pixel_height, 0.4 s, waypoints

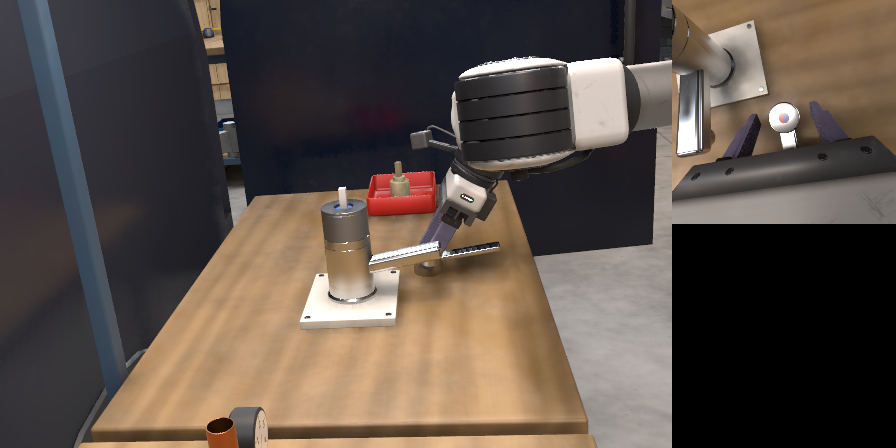R 91 400 1005, -52 85 5, 12 1 99, 70. Base. Camera 431, -3 33 94, 99 10 0

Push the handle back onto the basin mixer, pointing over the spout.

R429259017499500500460 B500500500
